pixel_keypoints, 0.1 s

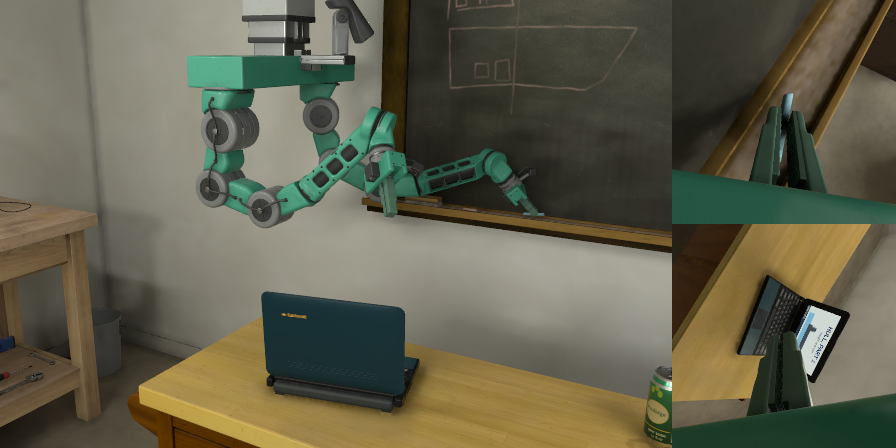R 122 -14 1453, 9 89 -45, 44 -44 -78, 2. L 677 -32 2236, 68 71 20, -17 42 -89, 9. Base. Camera 634, 1 -97 -26

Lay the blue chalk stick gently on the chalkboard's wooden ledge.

R547420500551493502558485498 L676451501698490503698486499
